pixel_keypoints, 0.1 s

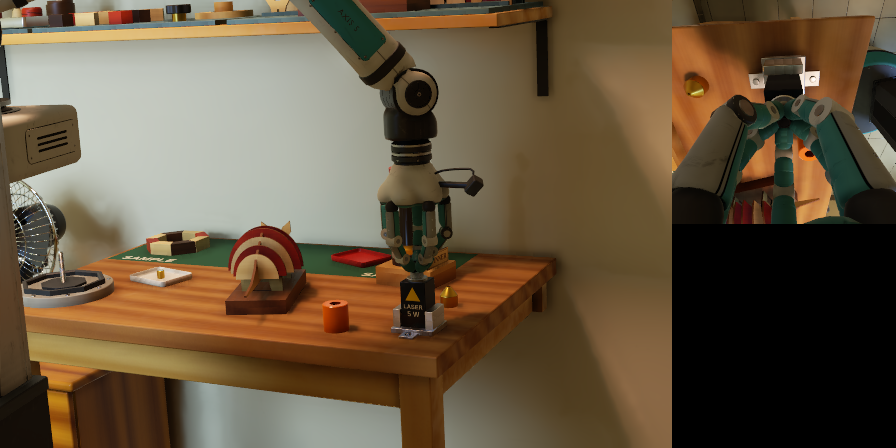R 120 54 1676, 6 98 21, -99 8 -10, 9, tips 0 -13 146, 12 -4 147, 8 10 147, -7 10 147, -12 -4 147. Base. Camera 510, -6 -98 -20

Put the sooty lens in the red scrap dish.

R571412501582528500569531501t500506497i490504494m494492495r506493495l508503495 B500500500
